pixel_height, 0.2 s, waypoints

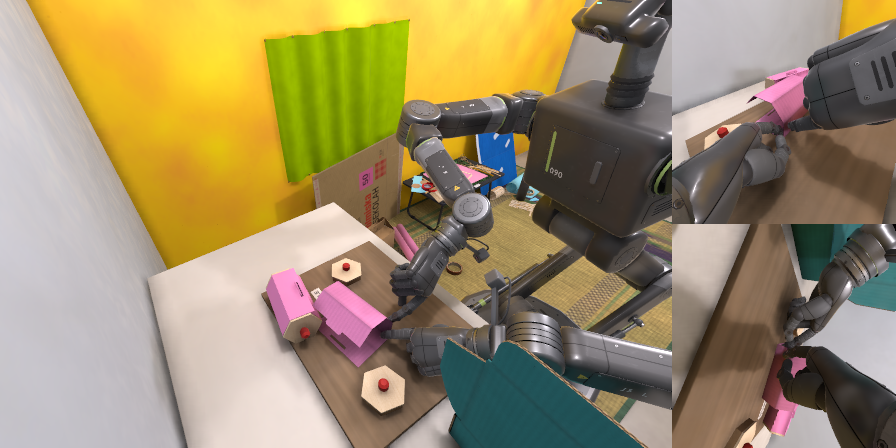R 81 510 452, -79 55 25, -19 17 -97, 0, tips 33 78 95, 31 113 120, 5 40 64, -10 37 59, -22 37 55. L 126 572 362, -15 85 50, 99 13 8, 0, tips 33 -78 95, 30 -111 121, 5 -40 64, -10 -38 59, -22 -38 55. Base. Camera 576, -3 60 80, 100 6 0

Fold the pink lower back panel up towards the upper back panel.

R384290066500500500500t501500501i497503499m500500500r500500500l500500500 L416343000499500497500t500499500i495504502m500500500r500500500l500500500 B500500500
